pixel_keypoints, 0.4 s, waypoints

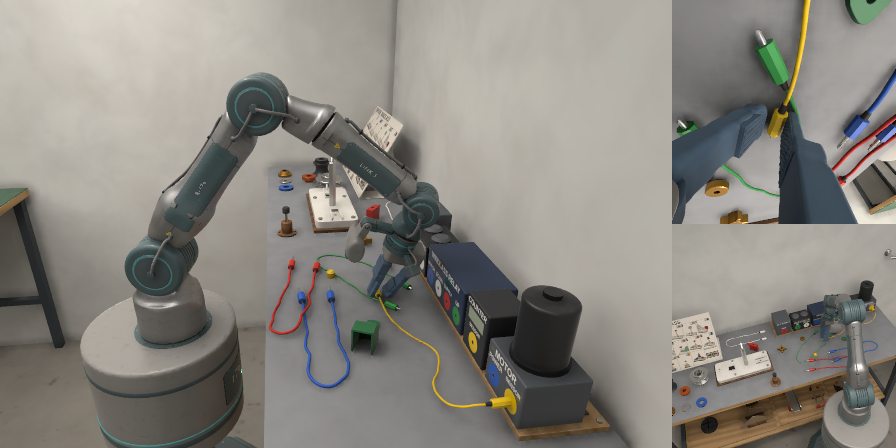R 91 153 1080, -33 77 54, -94 -23 -26, 20. Base. Camera 586, 0 -92 -40

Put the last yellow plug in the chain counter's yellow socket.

R558541498546601499528596497 B500500500
